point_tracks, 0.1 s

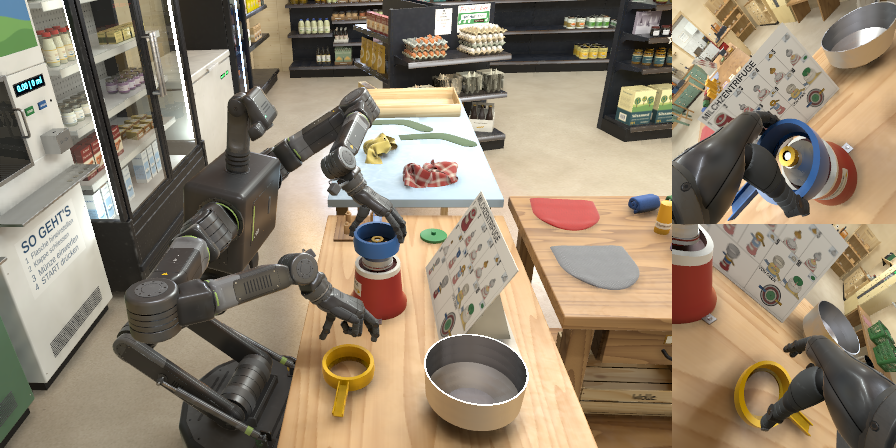R 28 258 1252, 4 88 47, 100 -3 -3, 96, tips 15 -12 123, 24 106 124, 7 106 126, -10 40 66, -22 39 60. L 109 35 1433, 4 88 47, -95 -10 28, 96, tips 15 20 118, 21 -113 119, 4 -112 123, -13 -108 121, -28 -105 102. Base. Camera 922, -4 -88 -47
0: (345.8, 291.5, 1.196)
1: (322.4, 334.4, 1.253)
2: (372.1, 333.3, 1.250)
3: (0.015, -0.012, 0.123)
4: (0.024, 0.106, 0.124)
5: (0.007, 0.106, 0.126)
6: (-0.010, 0.040, 0.066)
7: (-0.022, 0.039, 0.060)
10: (375.7, 195.1, 1.377)
11: (354.9, 233.6, 1.449)
12: (397.3, 238.4, 1.417)
13: (0.015, 0.020, 0.118)
14: (0.021, -0.113, 0.119)
15: (0.004, -0.112, 0.123)
16: (-0.013, -0.108, 0.121)
17: (-0.028, -0.105, 0.102)
base: (0.000, 0.000, 0.000)

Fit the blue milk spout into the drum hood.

0: (344.5, 301.1, 1.194)
1: (321.1, 345.0, 1.248)
2: (370.7, 341.3, 1.253)
5: (0.006, 0.106, 0.126)
7: (-0.021, 0.039, 0.060)
10: (375.5, 197.2, 1.379)
11: (354.8, 235.5, 1.451)
12: (397.2, 240.4, 1.418)
13: (0.014, 0.016, 0.120)
14: (0.021, -0.108, 0.121)
15: (0.004, -0.106, 0.124)
16: (-0.012, -0.105, 0.122)
17: (-0.028, -0.106, 0.101)
